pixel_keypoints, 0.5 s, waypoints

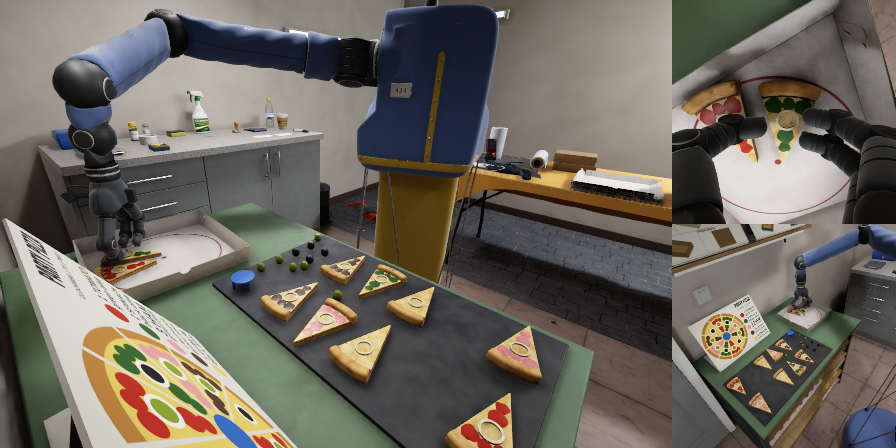R -496 63 742, -3 91 42, -21 -42 88, 36, tips 0 -30 158, 15 29 160, -15 28 160. Base. Camera 394, 2 -91 -41

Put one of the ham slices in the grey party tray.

R290447456298531452307513464t500500500i500500500m500501500 B500500500
